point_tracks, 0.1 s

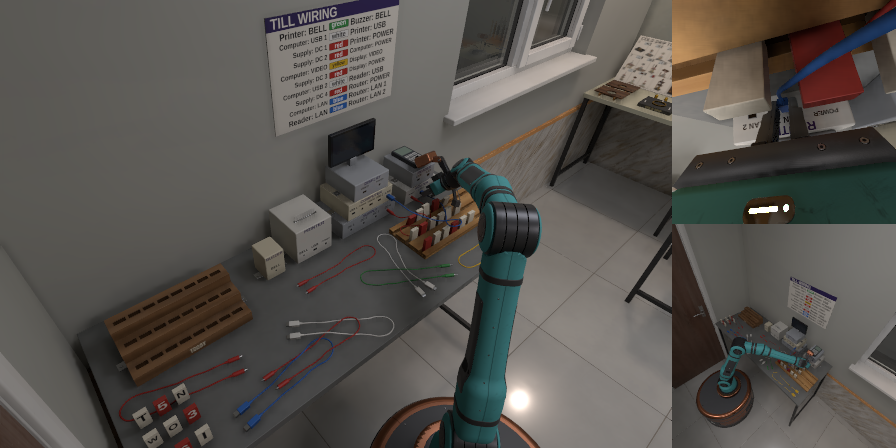R 354 -122 1654, -43 24 87, -77 40 -49, 14. Camera 1807, 0 -77 -64
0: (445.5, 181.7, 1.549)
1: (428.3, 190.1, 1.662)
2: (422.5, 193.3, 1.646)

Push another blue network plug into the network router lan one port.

0: (444.9, 182.2, 1.551)
1: (426.6, 191.0, 1.660)
2: (423.1, 192.9, 1.651)
